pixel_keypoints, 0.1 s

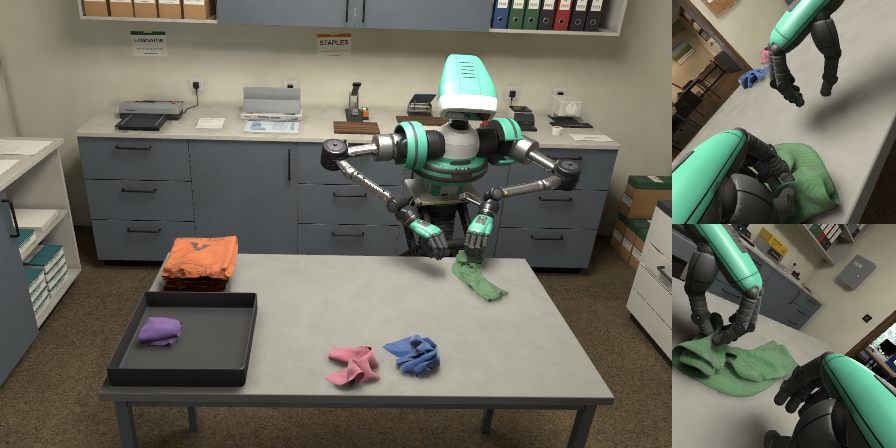R 347 106 1983, 24 95 22, 74 -3 -67, 26, tips 15 27 124, 21 67 125, 4 67 125, -13 68 121, -27 70 110. L 477 99 2036, -12 95 29, 49 -19 85, 1, tips 16 -44 120, 20 -60 124, 4 -61 123, -13 -62 122, -28 -64 109. Base. Camera 1012, 3 -90 -44

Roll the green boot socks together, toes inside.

R592495500594544498603544502t500500500i500499500m500500500r500500500l500500500 L638494493632540497631541502t501493498i500507499m500503499r500502500l500502500 B500500500
